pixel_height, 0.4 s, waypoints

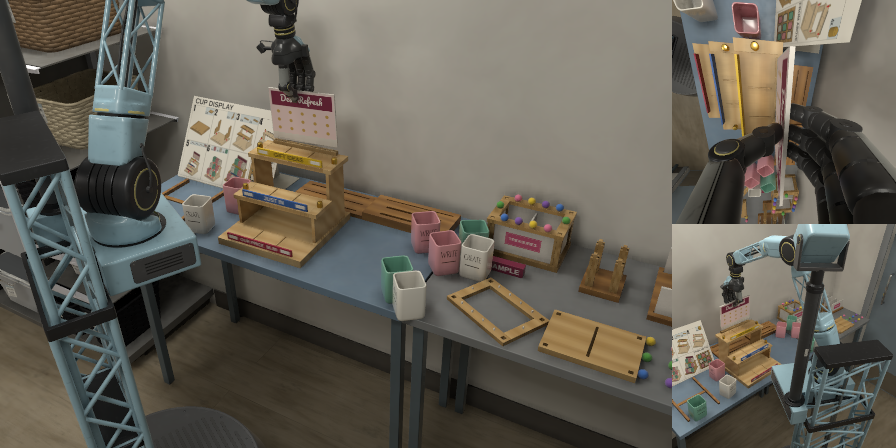R -140 616 1765, 10 99 8, 47 -12 88, 0, tips 0 -12 176, 30 10 178, 0 11 178, -30 10 179. Base. Camera 1020, -2 52 85, 100 3 0

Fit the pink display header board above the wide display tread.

R295093402500500500500t500525487i500485494m500489495r500486494 B500500500
